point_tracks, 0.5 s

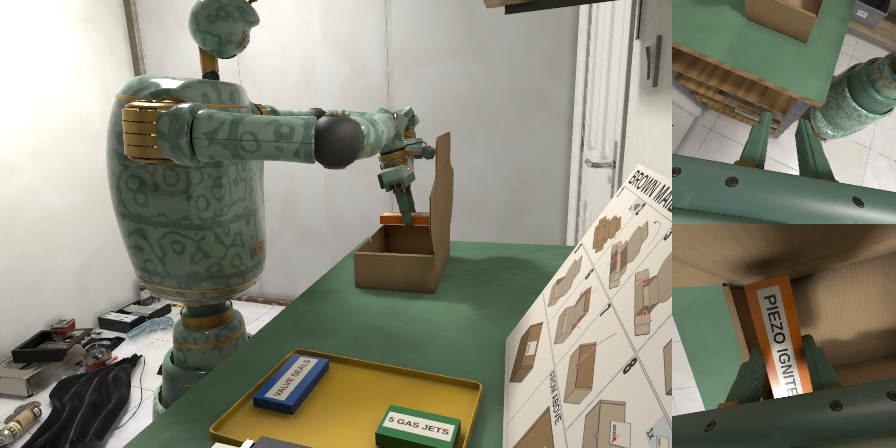R 170 -18 1073, 28 95 15, -35 25 -90, 39. L 201 -144 1378, -9 88 -46, -98 1 19, 27. Base. Camera 349, -6 -97 -23
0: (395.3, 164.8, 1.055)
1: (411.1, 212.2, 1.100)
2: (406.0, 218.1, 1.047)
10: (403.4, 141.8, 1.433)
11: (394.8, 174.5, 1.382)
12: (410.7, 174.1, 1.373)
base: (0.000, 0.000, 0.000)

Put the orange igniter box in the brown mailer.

0: (398.7, 200.0, 1.071)
1: (413.8, 245.9, 1.111)
2: (409.7, 252.1, 1.067)
10: (403.5, 141.9, 1.434)
11: (394.8, 174.5, 1.382)
12: (410.7, 174.1, 1.373)
